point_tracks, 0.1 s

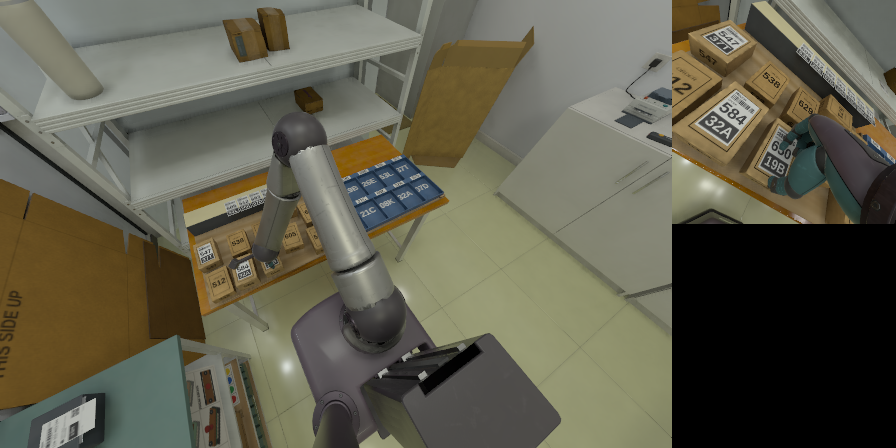R -258 135 865, 5 64 77, -49 -66 58, 29, tips 14 11 124, 17 66 124, 6 44 74, -10 40 66, -21 39 60. Base. Camera 1619, 0 -56 -83
0: (258.3, 240.0, 0.772)
1: (270.1, 262.8, 0.851)
2: (266.1, 253.3, 0.879)
3: (0.014, 0.011, 0.124)
4: (0.017, 0.066, 0.124)
5: (0.006, 0.044, 0.074)
6: (-0.010, 0.040, 0.066)
7: (-0.021, 0.039, 0.060)
base: (0.000, 0.000, 0.000)

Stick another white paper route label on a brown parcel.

0: (258.3, 239.5, 0.766)
1: (269.4, 260.6, 0.851)
2: (265.7, 251.6, 0.874)
3: (0.015, 0.016, 0.124)
4: (0.015, 0.068, 0.125)
5: (0.006, 0.044, 0.073)
